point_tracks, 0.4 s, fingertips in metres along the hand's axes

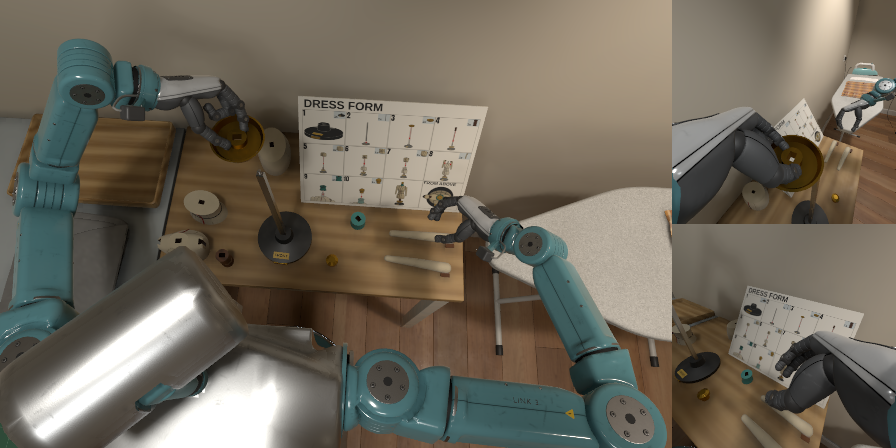R 214 6 920, -56 32 76, -10 -94 33, 32, tips 15 24 125, 24 70 125, 6 70 125. L -170 -149 728, 44 62 65, -65 72 -25, 14, tips 16 -27 124, 15 -68 125, 6 -45 62. Base. Camera 1095, -1 -33 -95
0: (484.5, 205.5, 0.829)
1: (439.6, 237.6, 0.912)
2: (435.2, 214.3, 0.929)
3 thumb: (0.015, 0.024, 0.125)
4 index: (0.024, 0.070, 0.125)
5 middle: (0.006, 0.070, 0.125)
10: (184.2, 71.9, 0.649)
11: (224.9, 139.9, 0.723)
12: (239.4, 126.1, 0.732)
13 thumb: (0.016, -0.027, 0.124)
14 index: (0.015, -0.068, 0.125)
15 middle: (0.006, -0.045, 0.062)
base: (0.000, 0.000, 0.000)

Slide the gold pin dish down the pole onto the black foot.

0: (484.5, 205.5, 0.829)
1: (439.6, 237.6, 0.912)
2: (435.2, 214.2, 0.929)
10: (211.6, 94.6, 0.657)
11: (247.5, 159.8, 0.730)
12: (256.9, 152.6, 0.735)
13 thumb: (0.017, -0.039, 0.121)
14 index: (0.017, -0.057, 0.122)
